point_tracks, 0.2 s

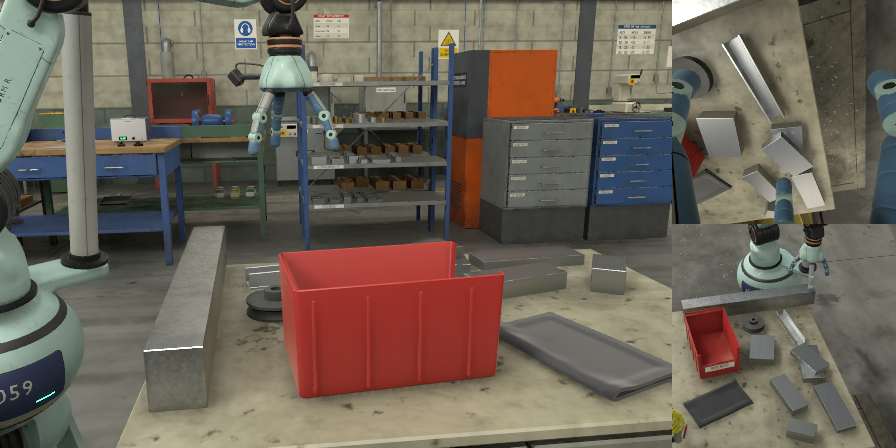R -85 -142 1035, 1 97 22, 63 -18 76, 142, tips 0 -82 147, 71 41 147, -71 41 147. Camera 325, -1 -97 -22
0: (284.7, 72.4, 1.008)
1: (253.5, 146.4, 0.973)
2: (316.9, 139.1, 1.096)
3: (0.000, -0.082, 0.147)
4: (0.071, 0.041, 0.147)
5: (-0.071, 0.041, 0.147)

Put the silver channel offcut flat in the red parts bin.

0: (285.4, 77.7, 1.005)
1: (256.5, 151.5, 0.980)
2: (316.0, 144.7, 1.084)
3: (0.000, -0.070, 0.147)
4: (0.061, 0.035, 0.147)
5: (-0.061, 0.035, 0.147)
